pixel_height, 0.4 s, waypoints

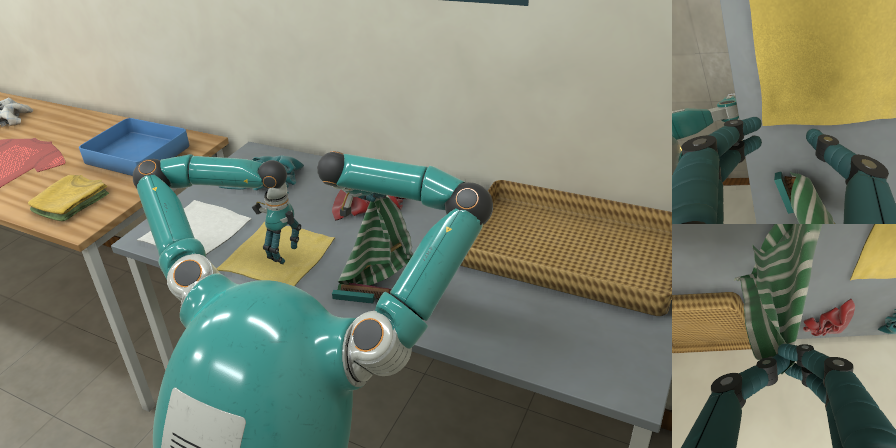R 8 878 1404, 35 70 62, -87 -1 49, 0, tips 0 -3 142, 12 2 143, -12 7 145. L -236 1054 1439, 1 100 0, 57 -1 82, 49, tips 0 33 146, 12 -33 147, -12 -33 147. Base. Camera 1153, -5 56 82, 100 10 0

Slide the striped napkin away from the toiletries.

R375188285504500497500t500516490i500489494m500484493 L283252098500502500501t500500500i500500500m500500500 B500500500
